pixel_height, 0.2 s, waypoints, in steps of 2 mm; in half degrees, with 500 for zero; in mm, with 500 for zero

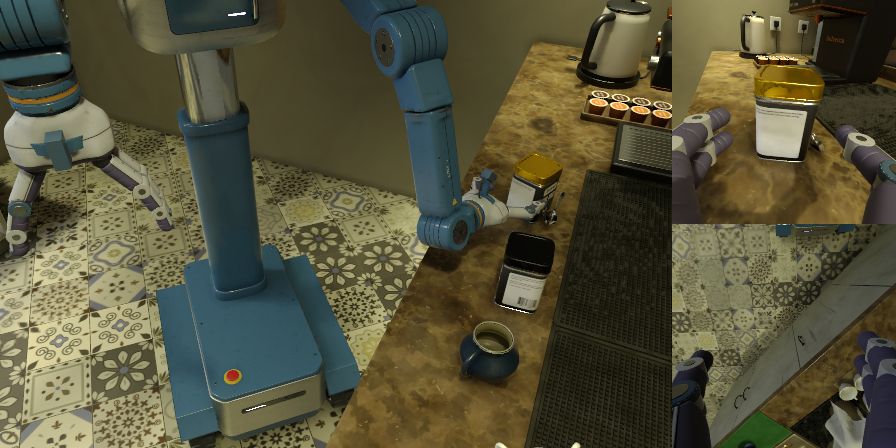R -262 383 466, 0 100 0, 94 0 34, 126, tips 0 -75 146, 12 74 147, -12 74 147. L 353 666 913, 72 17 67, 69 -4 -73, 95, tips 0 56 146, 12 -56 147, -12 -55 146. Camera 1547, 0 63 78, 100 0 0

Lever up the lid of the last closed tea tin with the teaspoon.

R093226582500500500500 L514195436499501514501t500499500i500500500m500500500
